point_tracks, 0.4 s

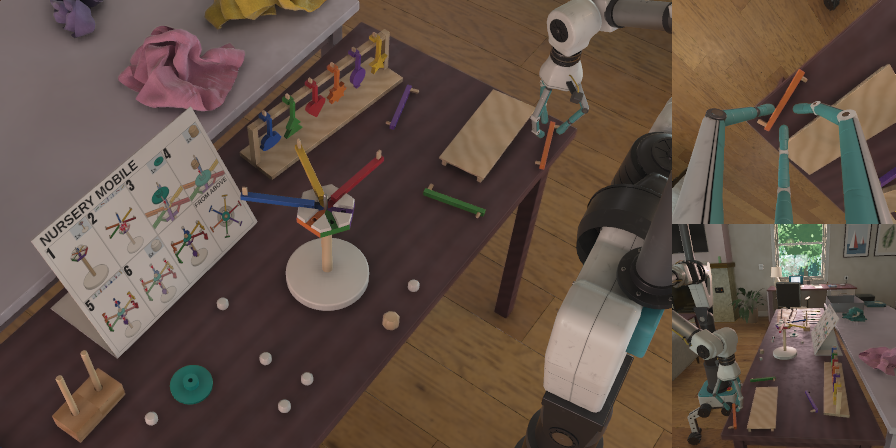R 457 -208 2070, 2 60 80, -95 -23 19, 33, tips 0 -23 199, 20 11 200, -20 11 199. Base. Camera 1574, -1 -61 -79
0: (557.0, 86.2, 1.974)
1: (560.1, 128.6, 2.065)
2: (535.6, 123.6, 2.075)
3: (0.000, -0.023, 0.199)
4: (0.020, 0.011, 0.200)
5: (-0.020, 0.011, 0.199)
base: (0.000, 0.000, 0.000)

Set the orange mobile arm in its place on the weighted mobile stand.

0: (557.6, 92.1, 1.990)
1: (560.0, 134.3, 2.081)
2: (535.6, 129.1, 2.091)
5: (-0.020, 0.011, 0.200)
